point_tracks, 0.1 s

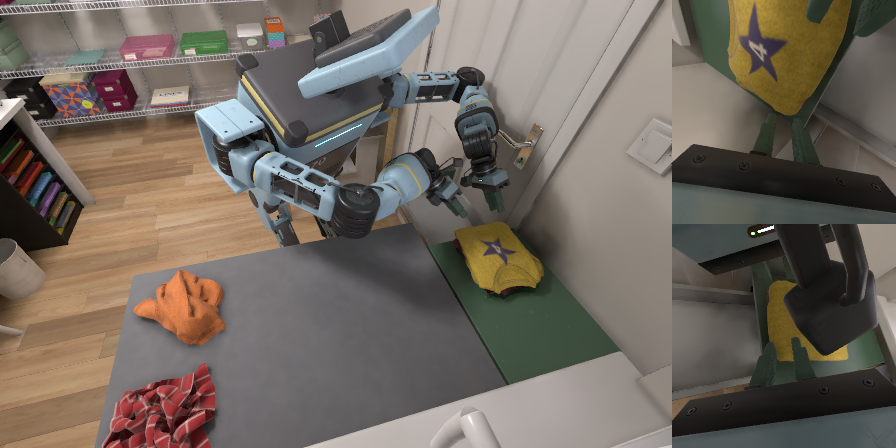R 379 -35 950, 68 66 32, 23 23 -95, 22. L 497 -51 962, 42 85 31, -23 -23 95, 22. Base. Camera 1553, 0 -69 -73
0: (436.1, 184.2, 0.912)
1: (454.8, 210.2, 0.970)
2: (463.1, 212.9, 0.930)
10: (484.9, 171.3, 0.925)
11: (490.7, 205.2, 0.982)
12: (500.6, 207.6, 0.942)
base: (0.000, 0.000, 0.000)

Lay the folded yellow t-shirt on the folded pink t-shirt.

0: (436.6, 183.6, 0.910)
1: (455.2, 209.5, 0.969)
2: (463.5, 212.3, 0.929)
10: (485.3, 171.1, 0.924)
11: (490.9, 205.0, 0.981)
12: (500.8, 207.4, 0.941)
